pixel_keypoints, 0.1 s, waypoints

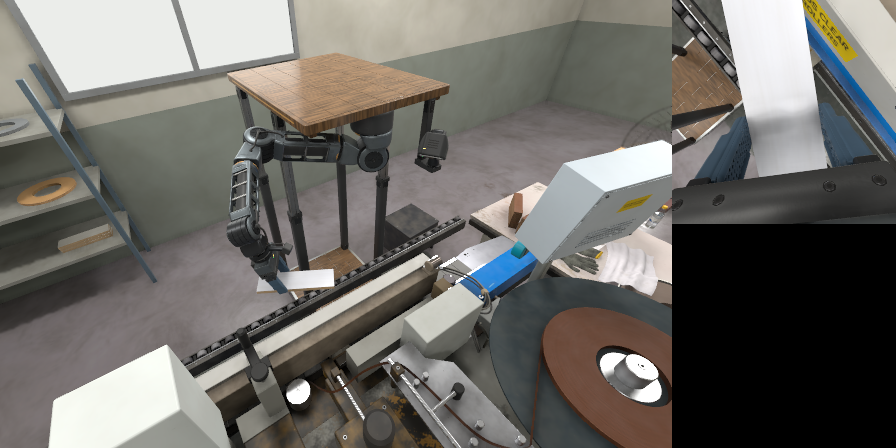R -166 175 956, 37 69 62, 5 65 -76, 70. Camera 985, -5 -76 -64

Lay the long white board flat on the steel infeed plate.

R486531496499549499507575510
